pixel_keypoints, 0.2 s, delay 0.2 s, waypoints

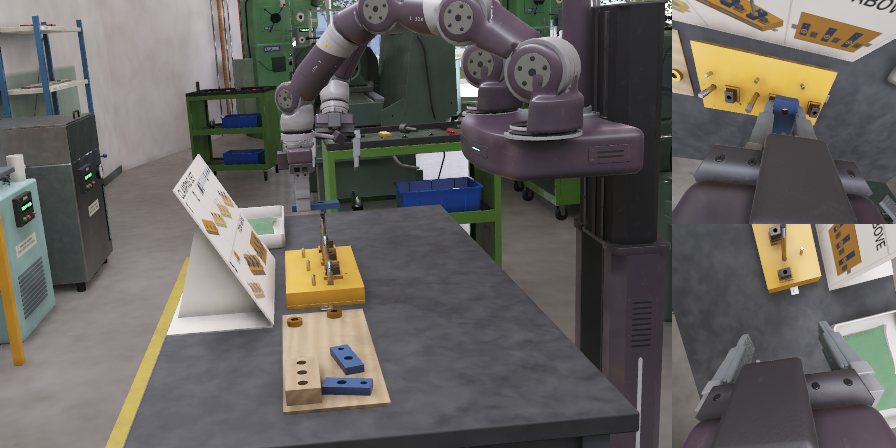R -3 -143 1844, 0 97 -26, -100 0 0, 94. L -69 -42 1618, 7 97 24, -8 -23 97, 30. Base. Camera 506, -6 -97 -24

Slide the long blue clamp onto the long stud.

R498341500521410500474410500 L462385522466464519467470524 B500500500
